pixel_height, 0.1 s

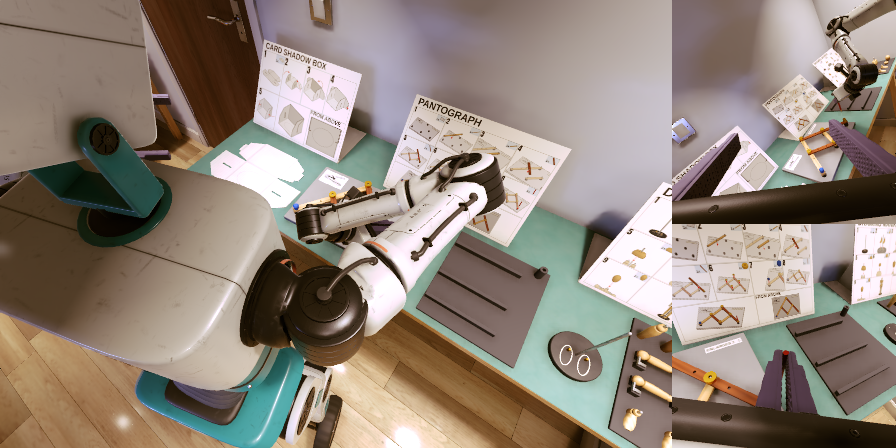R 125 677 444, 76 57 32, 39 0 -92, 6. L -393 443 570, 96 19 19, 12 32 -94, 128. Base. Camera 835, -4 82 56, 100 4 0

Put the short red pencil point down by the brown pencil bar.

R386227156499499501494 L163126393500500500500 B500500500
